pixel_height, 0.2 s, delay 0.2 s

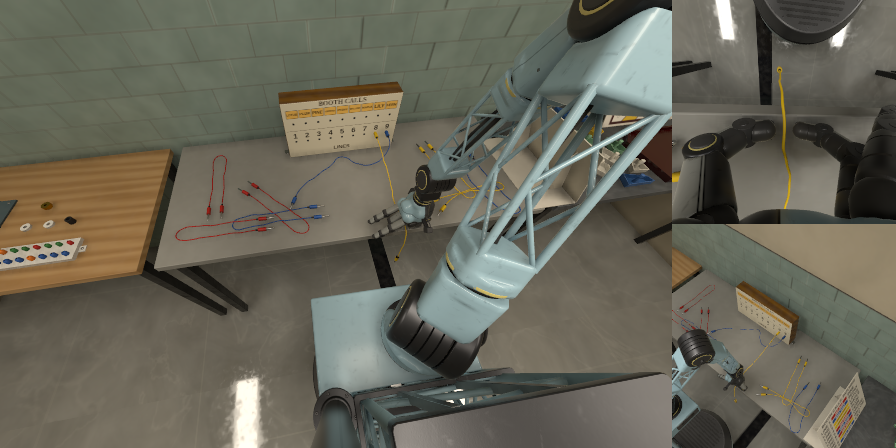R 258 778 474, -6 100 4, -98 -6 -17, 20, tips 0 -22 157, 30 123 159, 0 21 160, -30 125 157. Base. Camera 781, 0 85 53, 100 0 0

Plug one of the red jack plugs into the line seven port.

R403225003500500500491t500504501i500502498m500493500r500499500 B500500500
